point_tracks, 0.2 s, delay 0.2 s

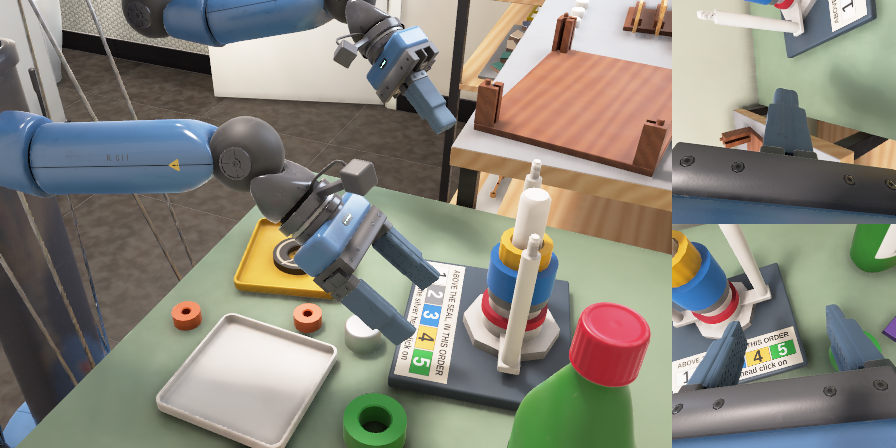R 77 79 672, 74 66 10, -38 54 -75, 78. L 142 -138 877, 55 82 -19, -36 43 82, 0. Base. Camera 1418, -1 -81 -58
0: (323.2, 222.8, 0.659)
1: (423.9, 271.7, 0.708)
2: (395.5, 332.2, 0.635)
10: (390.4, 51.2, 0.899)
11: (437.3, 124.3, 0.885)
12: (444.8, 115.9, 0.868)
base: (0.000, 0.000, 0.000)

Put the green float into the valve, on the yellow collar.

0: (279.6, 288.9, 0.645)
1: (386.6, 342.4, 0.684)
2: (342.3, 409.5, 0.614)
10: (390.1, 51.1, 0.899)
11: (437.0, 124.1, 0.885)
12: (444.5, 115.6, 0.868)
